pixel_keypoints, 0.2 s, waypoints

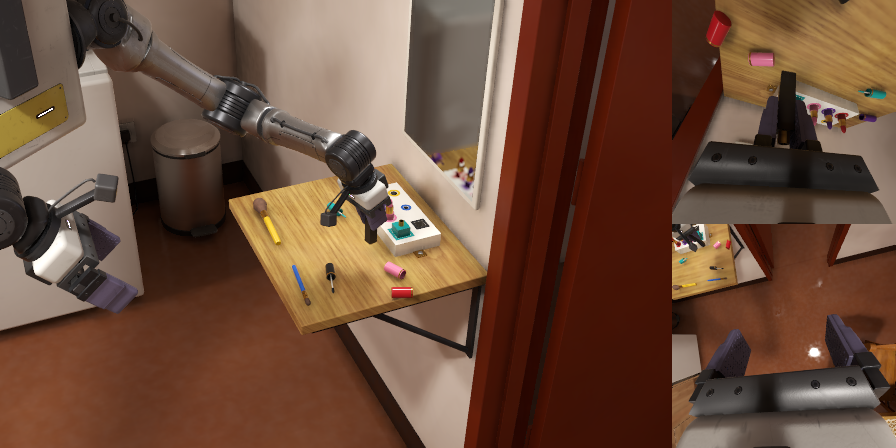R -275 57 1109, 61 44 66, 37 58 -73, 94. L 75 -13 1809, 28 66 70, -59 -46 67, 17. Base. Camera 2016, 1 -81 -58

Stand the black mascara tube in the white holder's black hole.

R195505500 L539402514550461512559470514 B500500500
